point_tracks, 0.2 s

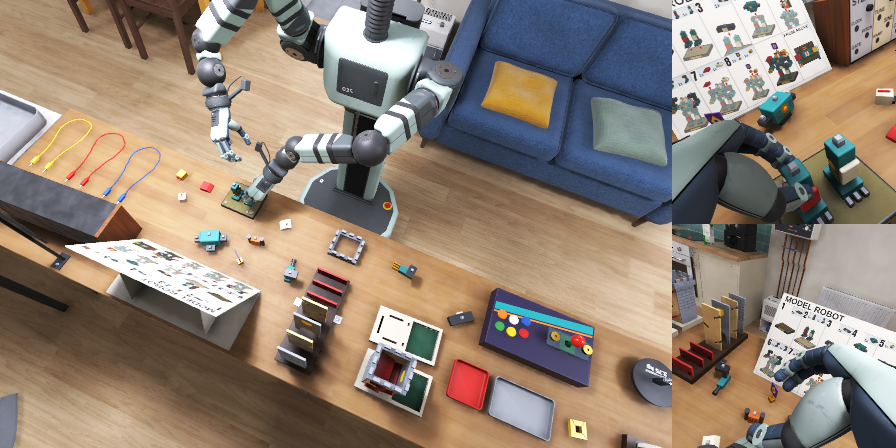R -253 -198 1017, 49 57 66, -38 82 -42, 45, tips 13 10 104, 20 68 105, 5 68 105, -8 34 55. L -285 -99 1237, -50 15 85, 44 -80 40, 16, tips 15 -23 104, 18 -52 105, 7 -52 105, -8 -36 47. Base. Camera 1154, 6 -45 -89
0: (209.0, 115.2, 0.937)
1: (246.6, 140.1, 1.031)
2: (234.8, 158.1, 1.003)
3: (0.013, 0.010, 0.104)
4: (0.020, 0.068, 0.105)
5: (0.005, 0.068, 0.105)
6: (-0.008, 0.034, 0.055)
10: (259.8, 183.7, 1.135)
11: (250.6, 188.4, 1.244)
12: (244.7, 196.8, 1.230)
13: (0.015, -0.023, 0.104)
14: (0.018, -0.052, 0.105)
15: (0.007, -0.052, 0.105)
16: (-0.008, -0.036, 0.047)
base: (0.000, 0.000, 0.000)

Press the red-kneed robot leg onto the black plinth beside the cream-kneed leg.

0: (209.0, 115.2, 0.938)
1: (246.5, 140.0, 1.031)
2: (234.7, 158.1, 1.003)
5: (0.005, 0.067, 0.105)
10: (259.7, 183.4, 1.134)
11: (249.3, 189.8, 1.241)
12: (245.9, 194.7, 1.233)
13: (0.019, -0.054, 0.091)
14: (0.018, -0.038, 0.100)
15: (0.004, -0.036, 0.097)
